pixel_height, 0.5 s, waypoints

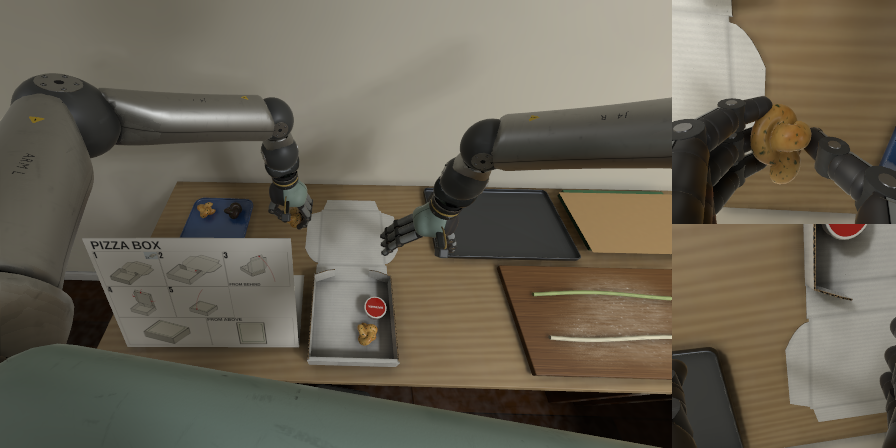R 197 586 351, -10 99 1, -99 -10 3, 126, tips 0 -82 141, 23 81 143, 0 81 143, -23 81 143. L -118 628 465, 0 100 1, -100 0 2, 23, tips 0 22 144, 23 -17 146, 0 -19 147, -23 -18 146. Base. Head 9 54. Camera 747, 0 82 58, 100 0 0

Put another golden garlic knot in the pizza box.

Rt500500500i500500500m500500500r500500500 L324252119500500500496t500498499i500500500m500500500r500500500 B500500500
